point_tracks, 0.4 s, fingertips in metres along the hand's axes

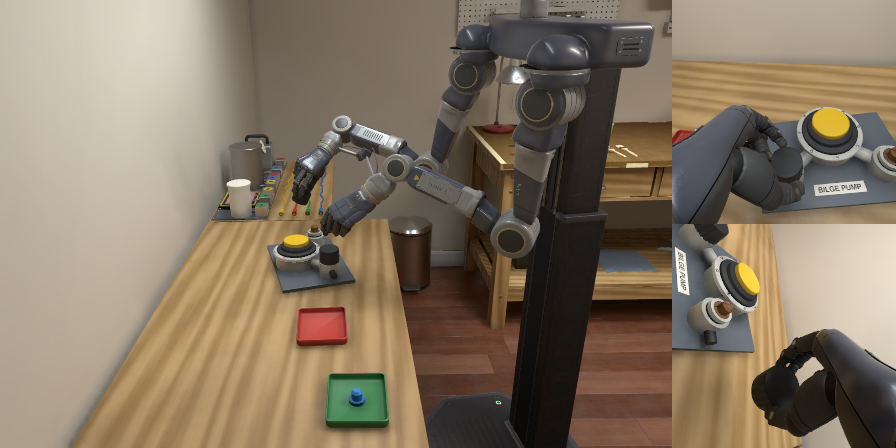R -101 -97 1672, -42 84 34, -43 14 -89, 43, tips 14 17 124, 24 75 125, 6 74 126, -10 43 56, -22 42 51. L 1 14 1402, -21 64 74, 88 -22 43, 29, tips 15 -16 125, 15 -77 125, 6 -43 75, -10 -40 66, -21 -39 59. Base. Camera 692, -3 -92 -39
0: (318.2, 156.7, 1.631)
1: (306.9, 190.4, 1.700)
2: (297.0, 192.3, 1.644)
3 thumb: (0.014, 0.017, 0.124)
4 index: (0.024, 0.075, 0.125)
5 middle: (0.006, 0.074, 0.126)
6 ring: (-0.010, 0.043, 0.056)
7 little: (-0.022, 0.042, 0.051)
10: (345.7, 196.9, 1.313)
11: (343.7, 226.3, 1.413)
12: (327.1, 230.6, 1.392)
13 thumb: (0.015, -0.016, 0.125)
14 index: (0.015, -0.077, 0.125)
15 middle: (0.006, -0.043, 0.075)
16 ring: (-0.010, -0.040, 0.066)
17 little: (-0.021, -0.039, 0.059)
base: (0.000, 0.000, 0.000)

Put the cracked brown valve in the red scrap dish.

0: (318.3, 156.7, 1.631)
1: (305.8, 190.6, 1.693)
2: (298.3, 192.0, 1.651)
3 thumb: (0.016, 0.040, 0.119)
4 index: (0.022, 0.064, 0.123)
5 middle: (0.006, 0.063, 0.123)
7 little: (-0.021, 0.042, 0.051)
10: (331.6, 187.6, 1.398)
11: (333.1, 215.8, 1.497)
12: (316.5, 218.8, 1.481)
13 thumb: (0.015, -0.017, 0.125)
14 index: (0.015, -0.076, 0.125)
16 ring: (-0.011, -0.040, 0.066)
